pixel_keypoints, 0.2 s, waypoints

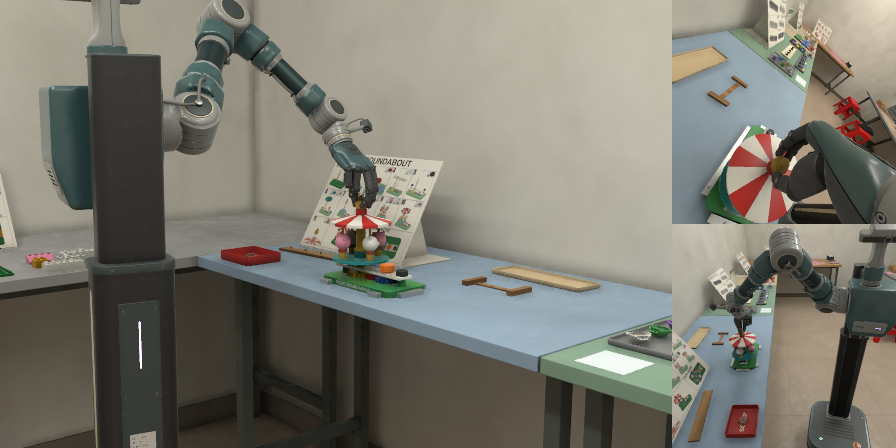R 57 -51 1895, 1 99 16, 59 12 -79, 19, tips 15 30 124, 24 64 125, 7 63 125, -10 40 60, -21 40 54. Base. Camera 424, 0 -99 -15

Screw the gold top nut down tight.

R524388500523465498525467502t502516495i498492498m500494497r500501497l500500499 B500500500
